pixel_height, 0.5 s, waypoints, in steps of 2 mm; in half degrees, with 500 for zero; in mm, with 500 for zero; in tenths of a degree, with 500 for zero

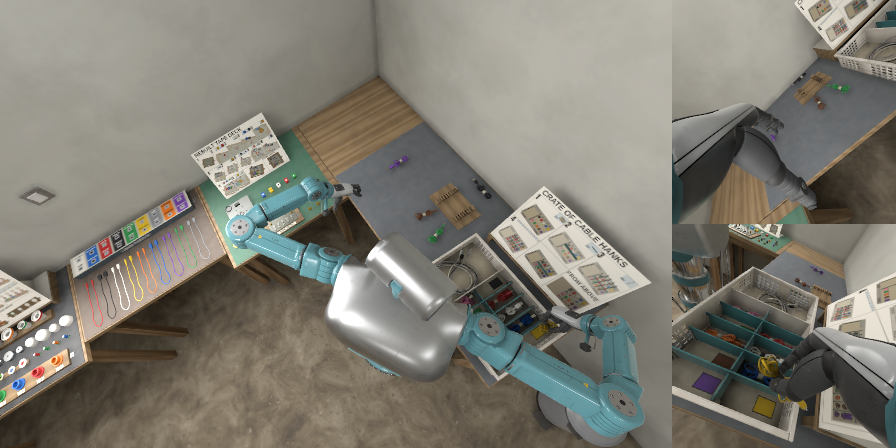R 546 1287 86, -20 93 -30, -41 20 89, 2, tips 16 35 124, 16 59 125, 7 45 62. L -155 1142 573, 0 100 0, -87 0 -49, 96, tips 15 12 123, 21 -106 124, 4 -106 125. Base. Camera 1450, -16 91 38, 98 17 0

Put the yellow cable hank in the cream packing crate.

R539333041500488512498t501510497i501491497m500500500 L346200154 B500500500
